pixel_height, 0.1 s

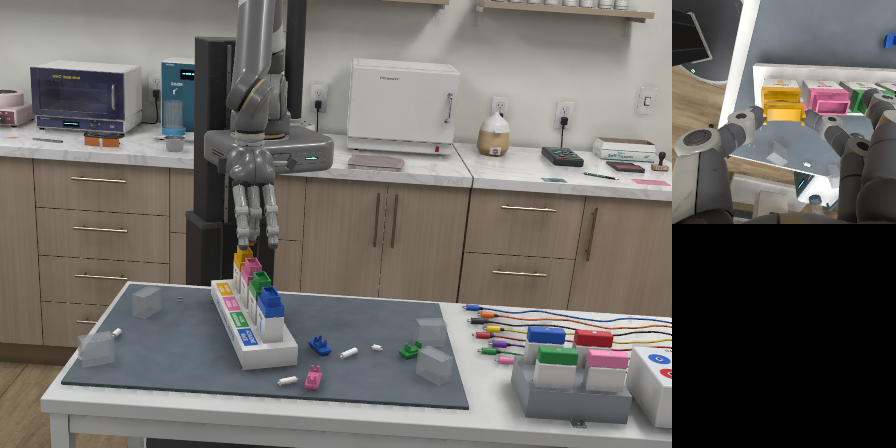R -152 509 1545, 2 100 -4, 31 -5 -95, 42, tips 0 -34 176, 30 95 176, 0 32 178, -30 96 176. Base. Camera 697, 2 30 95, 100 -6 0

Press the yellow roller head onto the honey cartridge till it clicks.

R246230180500500501485t500515496i500500500m500477493r500499500 B500500500
